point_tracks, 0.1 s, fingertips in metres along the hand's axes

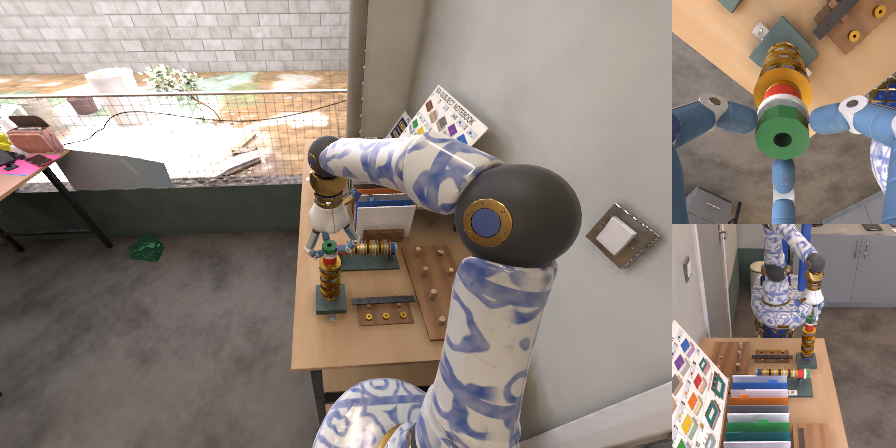R -16 61 666, -1 74 67, 28 65 -71, 42, tips 0 -29 133, 25 14 132, -25 14 133. Base. Camera 735, 0 -74 -68
0: (327.9, 210.4, 0.585)
1: (325.2, 239.2, 0.687)
2: (331.8, 257.1, 0.644)
3 thumb: (0.000, -0.029, 0.133)
4 index: (0.025, 0.014, 0.132)
5 middle: (-0.025, 0.014, 0.133)
base: (0.000, 0.000, 0.000)

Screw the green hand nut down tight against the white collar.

0: (327.8, 210.4, 0.585)
1: (325.7, 240.6, 0.684)
2: (331.2, 255.5, 0.647)
3 thumb: (0.000, -0.023, 0.133)
4 index: (0.021, 0.012, 0.132)
5 middle: (-0.020, 0.012, 0.133)
